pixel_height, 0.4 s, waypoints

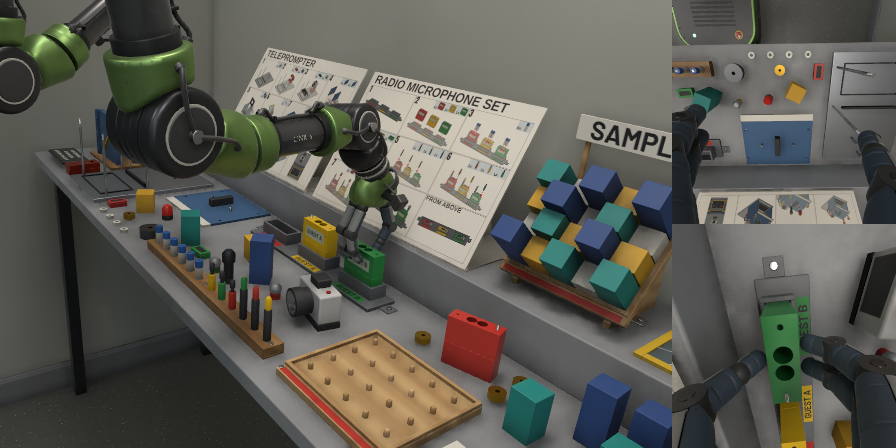R 85 418 967, -4 100 -3, -80 -5 -60, 29, tips 0 -24 145, 12 22 147, -12 22 147. L -404 229 1261, 0 100 0, -52 0 86, 126, tips 0 75 145, 12 -74 147, -12 -74 147. Base. Camera 501, 3 36 93, 100 -8 0

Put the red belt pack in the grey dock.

R366238106500500500503t500499501i500502500m500502500 L135094272500500500500
